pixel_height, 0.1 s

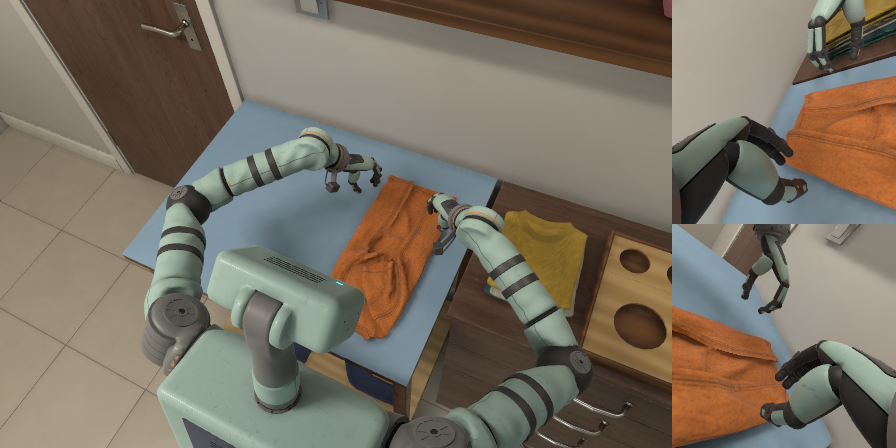R 127 1045 688, -13 97 23, -29 -25 92, 29, tips 13 19 105, 18 60 105, 4 60 105. L -28 1039 788, 8 100 -5, -89 5 -45, 28, tips 13 -19 104, 18 -60 106, 3 -60 105. Base. Camera 1125, -8 83 55, 100 10 0

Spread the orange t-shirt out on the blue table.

R430223080504485501500t500500500i500500500m500500500 L371181086500506503499t500500500i500500500m500500500 B500500500
